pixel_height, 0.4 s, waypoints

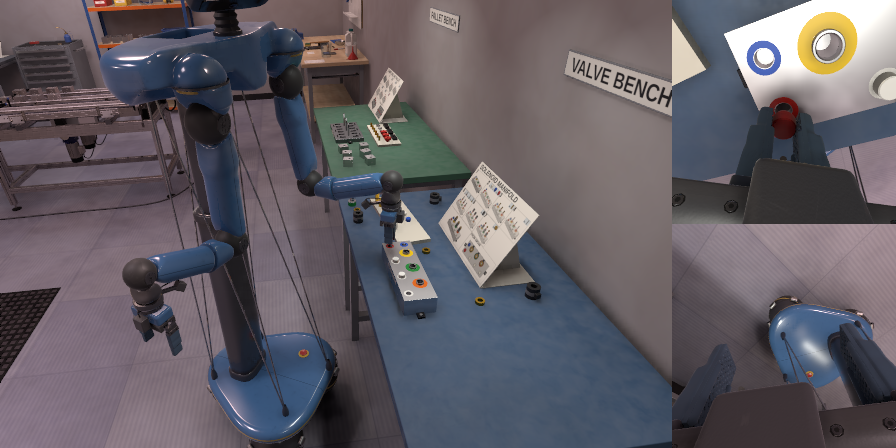R -480 845 830, 0 100 0, -88 0 48, 94. L 163 866 1324, 0 100 0, -37 0 -93, 21. Base. Camera 959, -2 52 86, 100 3 0

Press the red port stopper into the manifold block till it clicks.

R161341114 L389238090500500500479 B500500500
